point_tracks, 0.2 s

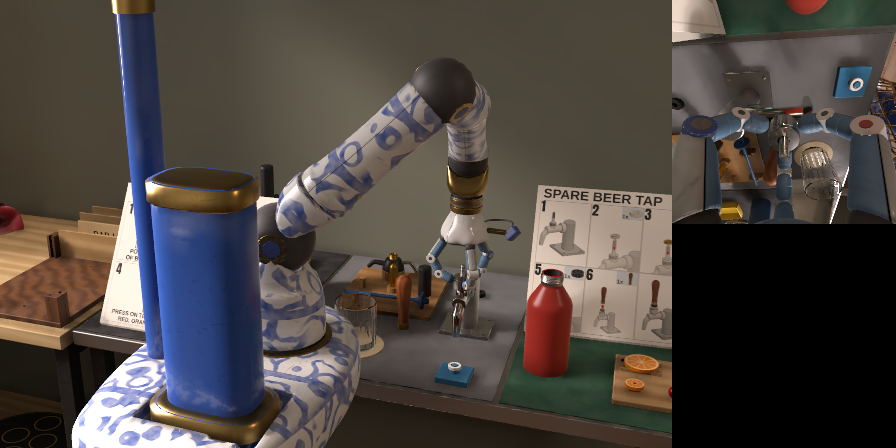R 243 115 1630, 1 94 33, -80 21 -56, 36, tips 0 -27 132, 22 12 132, -23 13 132. Base. Camera 786, -1 -94 -34
0: (464.4, 223.7, 1.591)
1: (472.3, 279.2, 1.646)
2: (451.3, 286.4, 1.615)
3: (0.000, -0.027, 0.132)
4: (0.022, 0.012, 0.132)
5: (-0.023, 0.013, 0.132)
base: (0.000, 0.000, 0.000)

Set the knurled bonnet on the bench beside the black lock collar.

0: (464.4, 223.9, 1.591)
1: (475.8, 281.3, 1.637)
2: (447.6, 284.4, 1.624)
3: (0.000, -0.026, 0.132)
4: (0.022, 0.013, 0.132)
